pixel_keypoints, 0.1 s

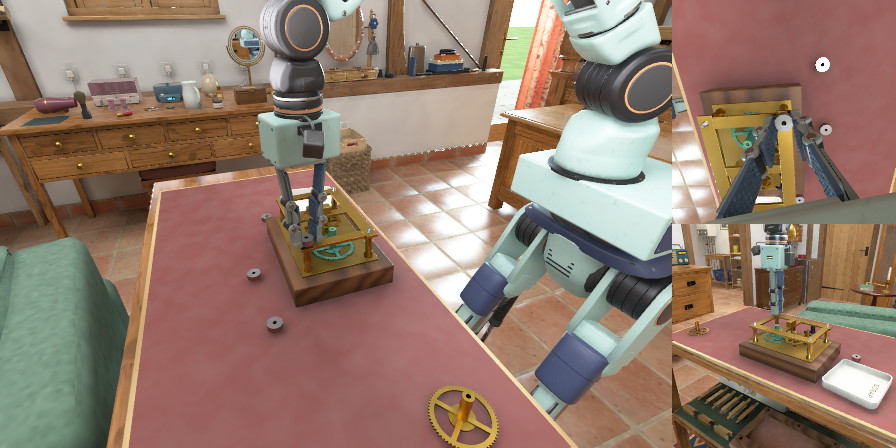R -48 11 553, 0 86 52, -85 28 -45, 22. Base. Camera 428, -1 -86 -52

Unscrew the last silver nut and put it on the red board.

R464400498481499508454517488
